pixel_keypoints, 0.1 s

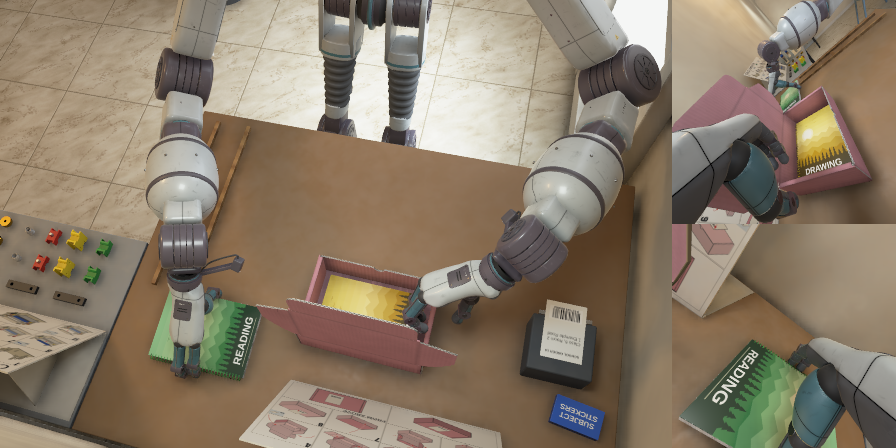R -275 228 1328, 5 35 94, -24 91 -33, 119, tips 22 -26 144, 30 142 145, 5 143 148. L 193 173 1172, 1 65 76, 100 -6 4, 46, tips 22 -25 153, 30 -91 155, 6 -91 154. Base. Camera 2087, -8 -43 -90

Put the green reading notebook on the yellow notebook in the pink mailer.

R352651500378611498360708508t499514505i500490504m501486504 L610583501620637501583640501t500500500i500500500m500500500 B500500500
